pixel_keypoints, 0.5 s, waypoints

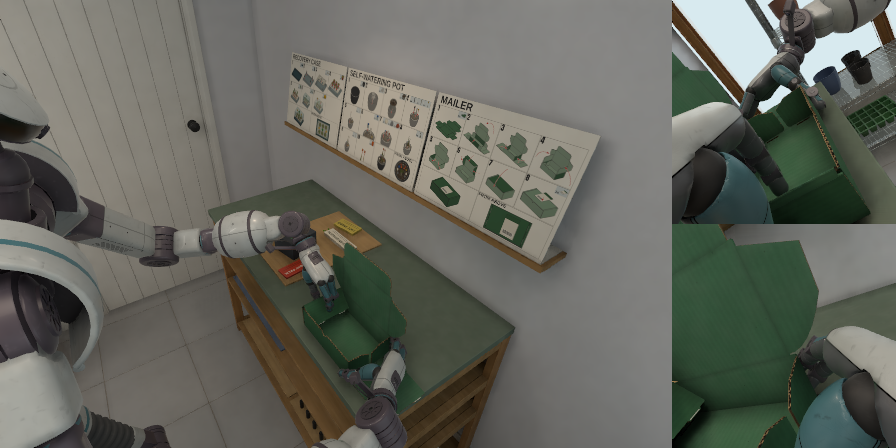R 82 353 985, -43 5 90, 82 -39 42, 119, tips 20 -20 148, 29 144 144, 7 137 153. L -38 236 1115, 15 91 39, -61 -22 76, 19, tips 22 -31 153, 22 -86 155, 9 -54 93. Base. Camera 866, -1 -84 -55

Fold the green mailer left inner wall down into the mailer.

R556716500509717499549677501t500507502i500500500m500490502 L481565505485614502490619508t500493500i500497499m500500500 B500500500
